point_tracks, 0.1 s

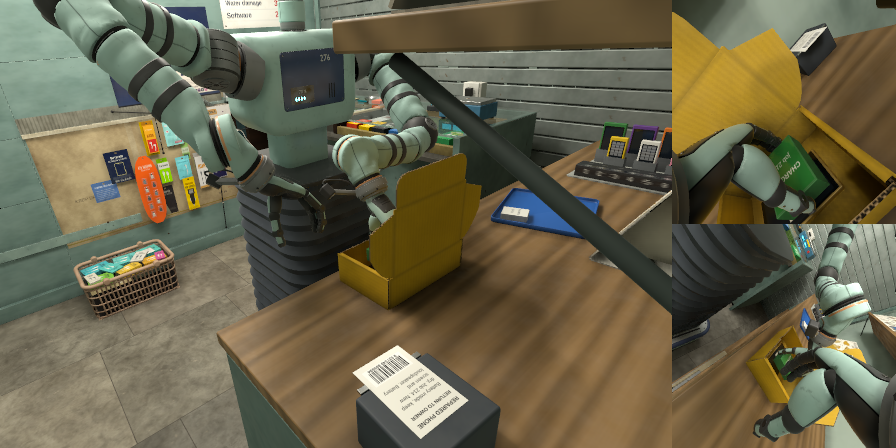R -64 16 693, 25 95 17, 77 -30 56, 61, tips 13 2 105, 18 76 105, 3 76 105. L 102 57 772, 7 90 43, -63 -29 72, 66, tips 13 -1 105, 18 -79 106, 3 -79 106. Base. Camera 1311, -6 -90 -43
0: (279.8, 165.3, 0.672)
1: (278.8, 239.9, 0.670)
2: (316.9, 225.2, 0.716)
3: (0.013, 0.002, 0.105)
4: (0.018, 0.076, 0.105)
5: (0.003, 0.076, 0.105)
10: (386.0, 195.1, 0.721)
11: (371.8, 245.0, 0.803)
12: (403.7, 260.2, 0.742)
13: (0.013, -0.001, 0.105)
14: (0.018, -0.079, 0.106)
15: (0.003, -0.079, 0.106)
base: (0.000, 0.000, 0.000)

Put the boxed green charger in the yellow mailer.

0: (280.3, 165.1, 0.673)
1: (279.3, 239.6, 0.671)
2: (317.5, 224.9, 0.716)
10: (387.8, 209.1, 0.734)
11: (375.7, 258.3, 0.811)
12: (401.8, 271.5, 0.759)
13: (0.014, -0.014, 0.106)
14: (0.017, -0.071, 0.107)
15: (0.003, -0.075, 0.106)
